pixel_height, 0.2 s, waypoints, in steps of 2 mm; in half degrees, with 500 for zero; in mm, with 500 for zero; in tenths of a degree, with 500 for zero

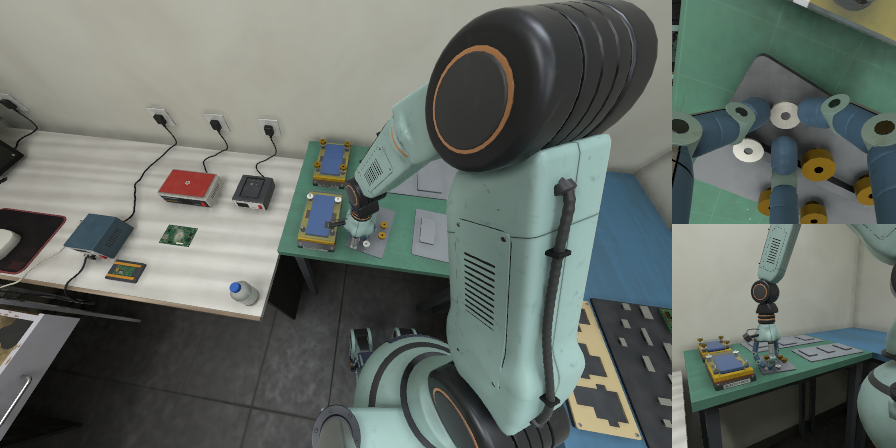R 69 659 318, 0 100 0, 30 0 95, 21, tips 0 -19 147, 16 9 147, -16 10 147. Base. Camera 1503, 0 87 49, 100 0 0

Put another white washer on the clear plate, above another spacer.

R356236421500500500501t500500500i500500500m500500500
